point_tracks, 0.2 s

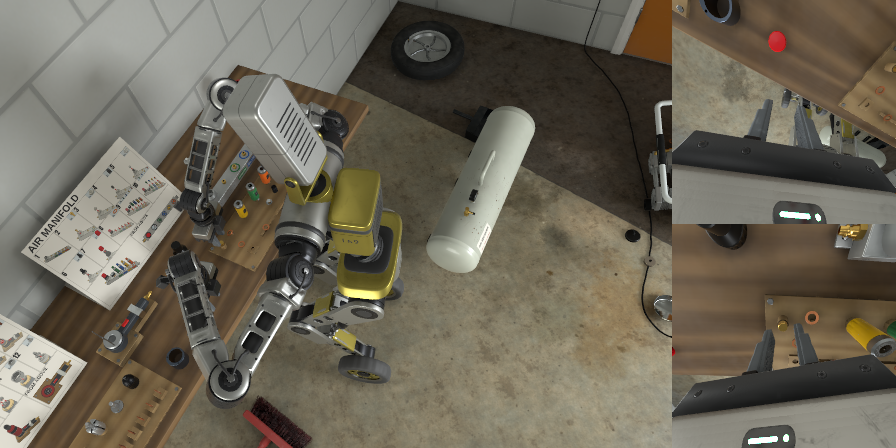R -352 40 1613, 12 49 86, 20 -86 46, 28. L -323 199 1413, 11 50 86, 20 -86 47, 32. Base. Camera 2234, -12 -50 -86
0: (204.2, 216.4, 1.509)
1: (214.9, 243.5, 1.602)
2: (219.8, 229.5, 1.624)
10: (196.4, 280.6, 1.309)
11: (214.7, 290.0, 1.425)
12: (208.7, 308.4, 1.400)
base: (0.000, 0.000, 0.000)

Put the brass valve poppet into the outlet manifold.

0: (204.5, 217.2, 1.511)
1: (215.1, 244.4, 1.603)
2: (220.0, 230.3, 1.625)
10: (196.3, 280.4, 1.309)
11: (214.7, 289.9, 1.425)
12: (208.6, 308.3, 1.400)
